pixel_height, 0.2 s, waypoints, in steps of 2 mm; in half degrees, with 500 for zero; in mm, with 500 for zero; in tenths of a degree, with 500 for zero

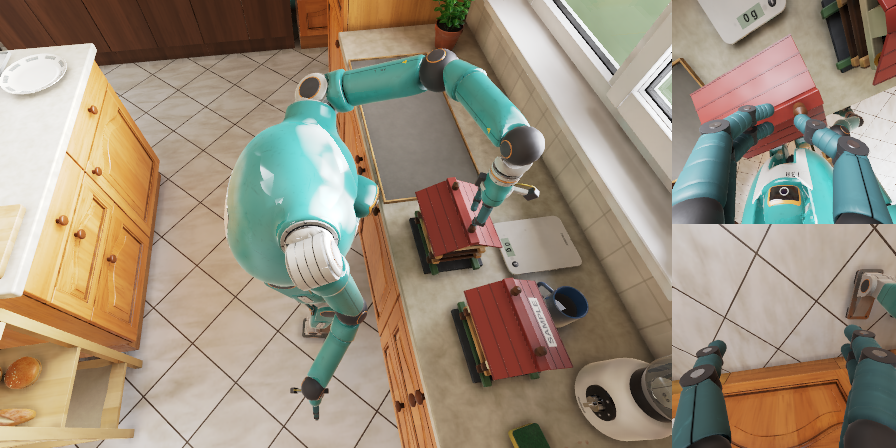R -73 1452 122, 1 100 0, -2 0 100, 126, tips 0 -75 146, 12 74 147, -12 74 147. L 338 733 452, -1 100 -1, -38 -1 -93, 21, tips 0 20 145, 12 -19 146, -12 -19 146. Base. Camera 1866, 0 86 50, 100 0 0

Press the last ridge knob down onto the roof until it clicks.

R316393207i500500500m500500500 L476215563500500500499t500500501i500499500m500500500 B500500500
